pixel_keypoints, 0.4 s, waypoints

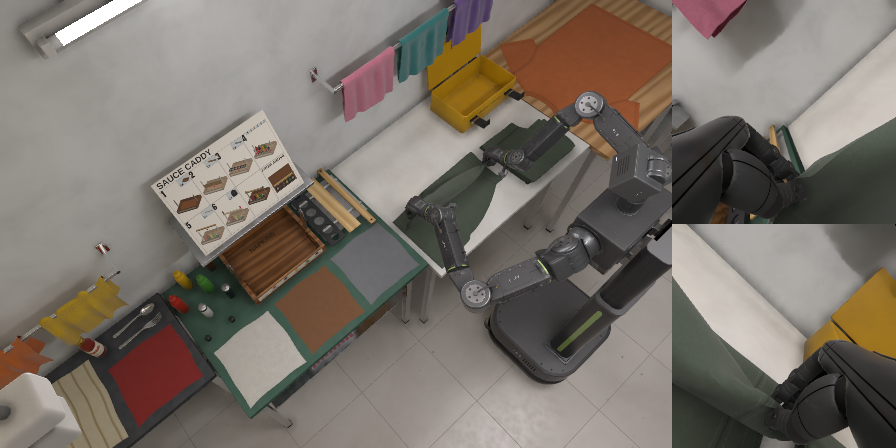R 621 -255 2064, -6 29 95, -64 -75 19, 2, tips 12 29 105, 18 44 106, 3 42 106, -11 40 103, -23 40 92. L 296 -56 1875, -8 28 96, 64 75 -17, 0, tips 16 -30 105, 18 -42 105, 3 -39 105, -11 -38 102, -23 -40 92. Base. Camera 1821, -10 -48 -87

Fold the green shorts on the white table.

R660392501649411502648408501t507543473i497473485m502486492r500499499l500501500 L594479501585492502581487501t504459473i496525485m502511493r500499500l500499500 B500500500
